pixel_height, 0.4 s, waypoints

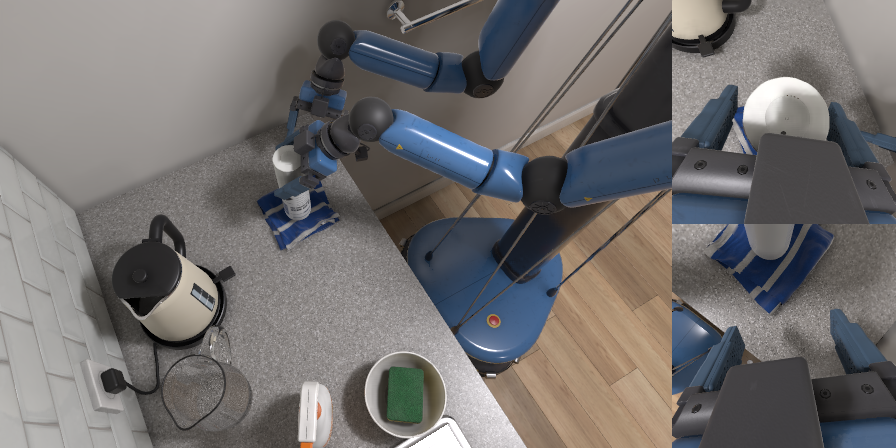R -68 865 627, -25 86 -44, -96 -18 21, 94. L -117 787 497, -74 67 -3, -3 0 100, 94. Camera 971, -2 90 43, 100 2 0

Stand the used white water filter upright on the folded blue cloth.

R312139106 L337153238500500500500
